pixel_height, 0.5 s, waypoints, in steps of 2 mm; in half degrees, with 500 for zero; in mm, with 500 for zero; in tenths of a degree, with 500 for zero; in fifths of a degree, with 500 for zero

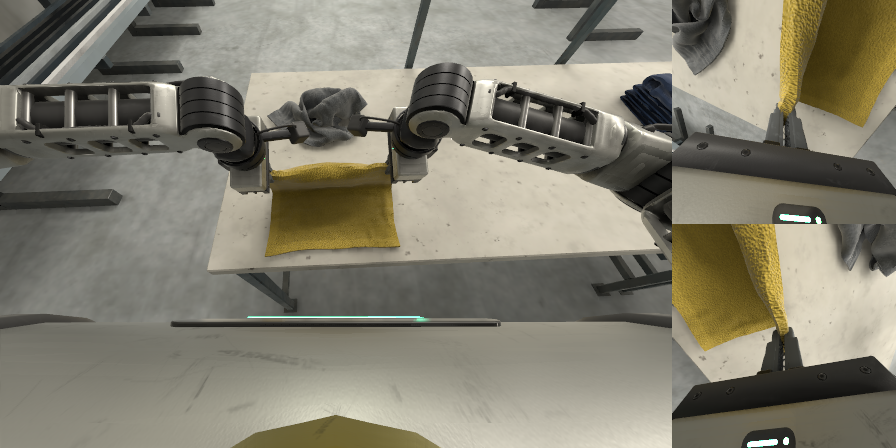R 113 353 322, -1 92 39, -5 -39 92, 4. L -138 355 300, -2 92 39, 5 39 -92, 4. Base. Head 0 62. Camera 1275, 0 88 47, 100 0 0

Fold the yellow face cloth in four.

R390181453513500501496 L268190452514500501499 B500500500 E499499
